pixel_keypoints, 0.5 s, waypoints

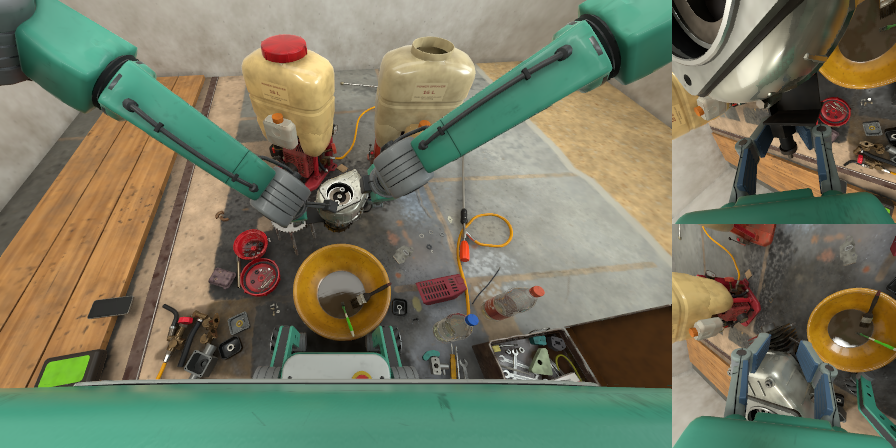R 89 -81 598, -8 3 100, 13 99 -2, 35. L -94 -37 605, -2 3 100, 15 99 -2, 22. Base. Head 0 57. Camera 1004, 0 -54 -84

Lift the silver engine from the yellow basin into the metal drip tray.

R550372328531384362533416366 L453410333465435369464421367 B500500500 E500500
